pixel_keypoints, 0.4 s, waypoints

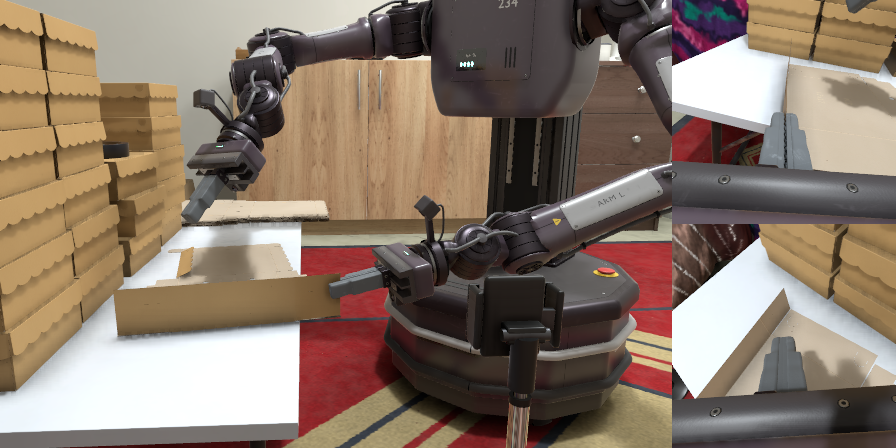R -203 -16 775, -40 79 -47, -78 -3 62, 0. L 2 89 757, -95 23 -21, -27 -24 93, 1. Camera 616, 0 -98 -22

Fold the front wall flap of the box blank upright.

R389398479351492475341492479 L575557496493588507500602489
